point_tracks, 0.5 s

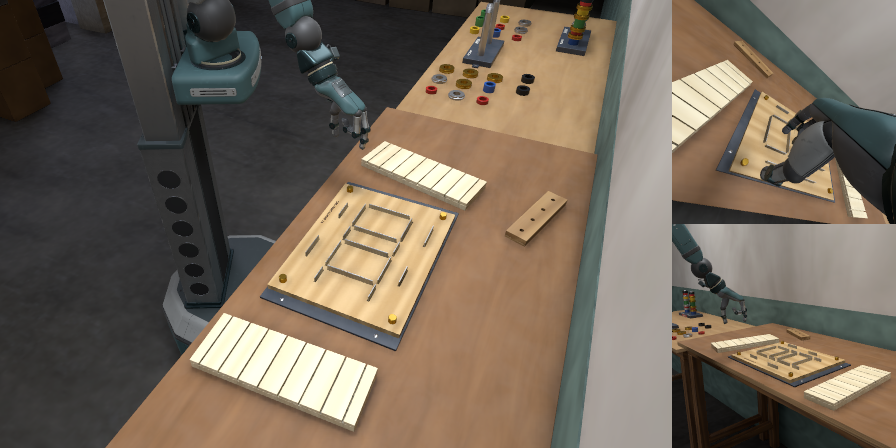R 29 -195 1125, 1 75 66, 75 43 -50, 42, tips 15 8 124, 15 86 126, 7 44 74. Base. Camera 769, 0 -75 -66
0: (348.4, 87.0, 1.046)
1: (337.7, 131.9, 1.141)
2: (358.5, 141.4, 1.110)
3: (0.015, 0.008, 0.124)
4: (0.015, 0.086, 0.126)
5: (0.007, 0.044, 0.074)
base: (0.000, 0.000, 0.000)

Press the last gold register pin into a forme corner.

done
